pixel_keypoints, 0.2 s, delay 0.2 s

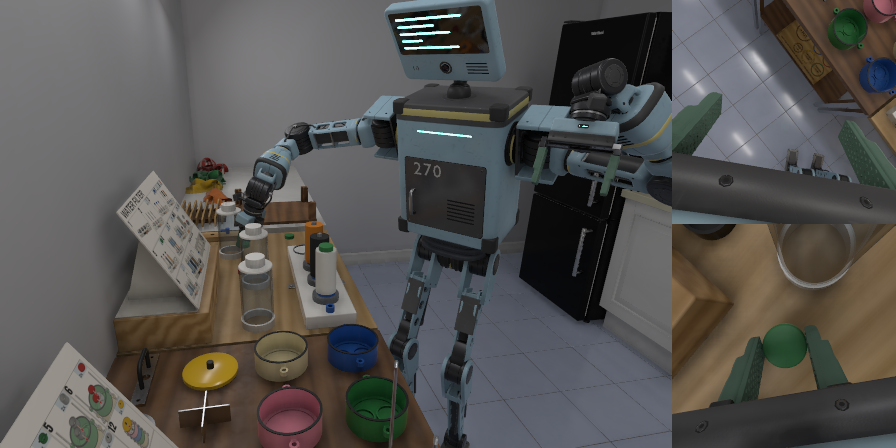R -322 61 1501, -34 83 43, 40 -29 87, 39. L 450 -79 833, -29 96 -2, -79 -23 58, 110. Base. Camera 654, 1 -94 -33

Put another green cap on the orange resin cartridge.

R433457467419506473428499467 L747350500 B500500500
